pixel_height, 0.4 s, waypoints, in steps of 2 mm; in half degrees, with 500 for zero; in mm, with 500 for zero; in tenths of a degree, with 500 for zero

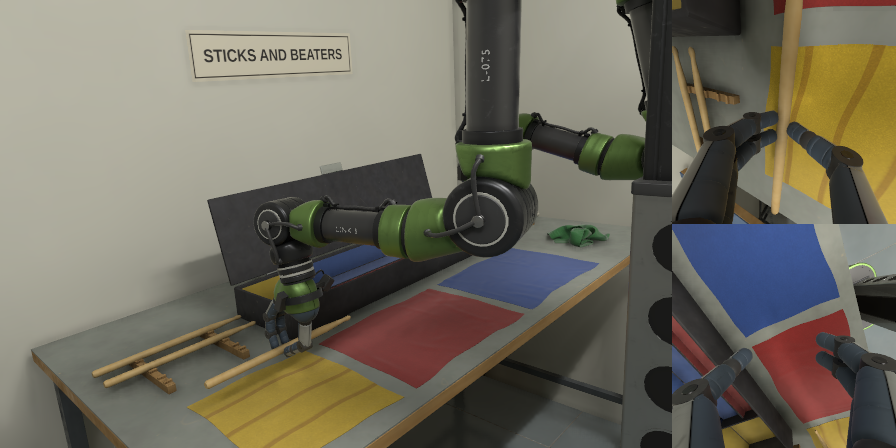R 304 312 1210, 1 100 0, 39 0 -92, 70, tips 0 -44 145, 12 43 146, -12 43 146. L -126 428 879, -30 90 30, 62 43 -66, 9, tips 0 12 145, 12 -14 146, -12 -14 147. Base. Camera 1295, -2 24 97, 100 8 0

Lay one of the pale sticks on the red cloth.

R476220492500500500501t500500500i500500500m500500500 L365323430493500493491t500493497i500507498m500506498 B500500500
